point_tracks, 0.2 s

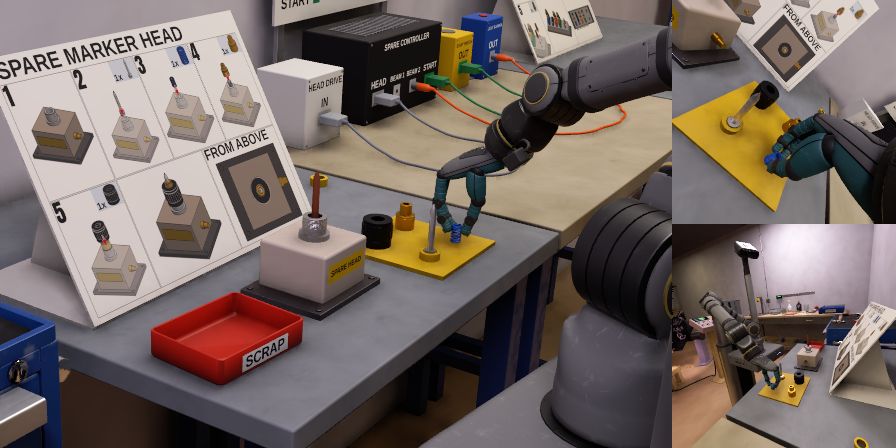R 157 0 1444, -5 93 36, -84 -24 49, 9, tips 13 27 105, 20 50 105, 5 49 106. Base. Camera 536, 5 -93 -36
0: (465.4, 133.8, 1.401)
1: (466.8, 226.0, 1.437)
2: (446.4, 220.6, 1.451)
3: (0.013, 0.027, 0.105)
4: (0.020, 0.050, 0.105)
5: (0.005, 0.049, 0.106)
base: (0.000, 0.000, 0.000)

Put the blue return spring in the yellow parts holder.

0: (465.7, 128.0, 1.397)
1: (468.5, 220.9, 1.432)
2: (445.3, 214.8, 1.448)
3: (0.013, 0.026, 0.105)
4: (0.020, 0.053, 0.105)
5: (0.005, 0.052, 0.106)
